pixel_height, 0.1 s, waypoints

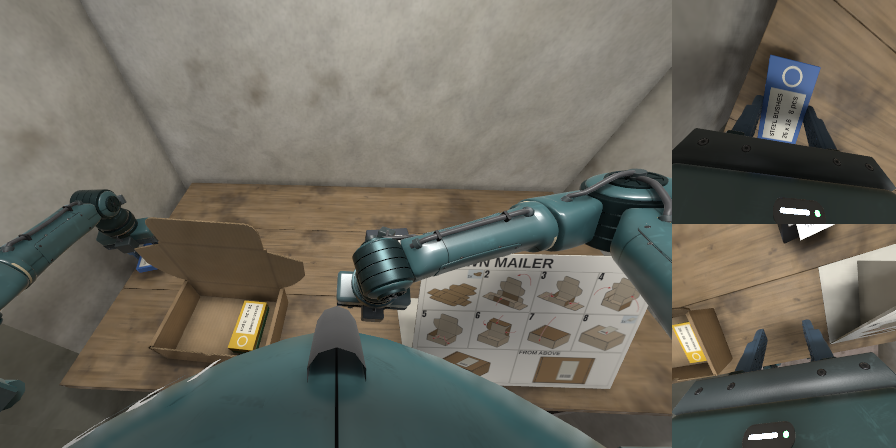R 59 469 217, 1 97 24, 100 0 -6, 50. L -508 574 413, -4 99 13, 97 0 25, 55. Base. Head 0 48. Camera 631, 0 74 67, 100 0 0

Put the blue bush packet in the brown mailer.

R365302162500501500500 L150251059500499500489 B500500500 E499500
